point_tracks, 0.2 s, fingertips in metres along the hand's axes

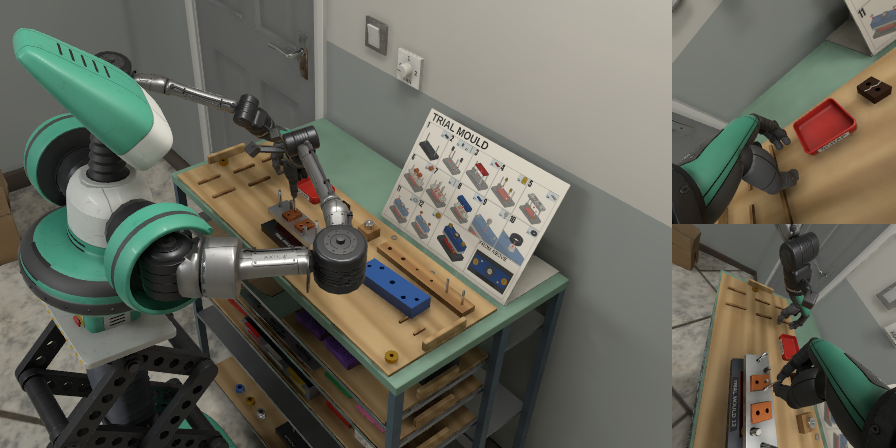R -97 -80 1685, 0 79 62, -9 -62 78, 0, tips 16 36 124, 16 54 126, 6 43 70, -10 41 61, -22 40 55. L -129 -152 1930, -1 79 61, -80 36 -48, 38, tips 15 -20 125, 24 -73 125, 6 -73 125, -10 -40 66, -22 -39 59. Base. Camera 1121, 0 -79 -61
0: (291.5, 144.6, 1.611)
1: (293.4, 191.0, 1.677)
2: (293.0, 186.1, 1.693)
3 thumb: (0.016, 0.036, 0.124)
4 index: (0.016, 0.054, 0.126)
5 middle: (0.006, 0.043, 0.070)
6 ring: (-0.010, 0.041, 0.061)
7 little: (-0.022, 0.040, 0.055)
10: (285.1, 126.5, 1.857)
11: (277.5, 169.4, 1.916)
12: (295.6, 162.3, 1.944)
13 thumb: (0.015, -0.020, 0.125)
14 index: (0.024, -0.073, 0.125)
15 middle: (0.006, -0.073, 0.125)
16 ring: (-0.010, -0.040, 0.066)
17 little: (-0.022, -0.039, 0.059)
base: (0.000, 0.000, 0.000)

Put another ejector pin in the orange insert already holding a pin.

0: (286.3, 144.2, 1.618)
1: (288.2, 190.5, 1.685)
2: (287.6, 185.4, 1.701)
3 thumb: (0.017, 0.040, 0.123)
4 index: (0.017, 0.050, 0.125)
5 middle: (0.006, 0.043, 0.069)
7 little: (-0.021, 0.040, 0.055)
10: (285.1, 126.3, 1.857)
11: (277.6, 169.3, 1.916)
12: (295.7, 162.2, 1.944)
17 little: (-0.021, -0.039, 0.058)
